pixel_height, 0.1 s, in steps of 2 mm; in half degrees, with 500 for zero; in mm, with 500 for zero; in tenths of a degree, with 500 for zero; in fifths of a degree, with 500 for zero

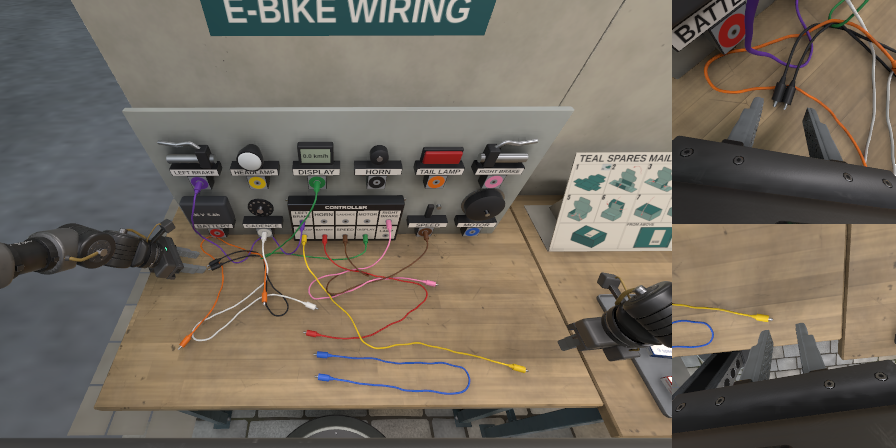R 489 642 196, -1 100 10, 99 0 10, 28. L -390 737 448, 49 81 33, 56 0 -83, 48. Base. Head 0 52. Camera 1595, 0 78 62, 100 0 0

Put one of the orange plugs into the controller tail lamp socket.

R573342476 L203263417500502499492 B500500500
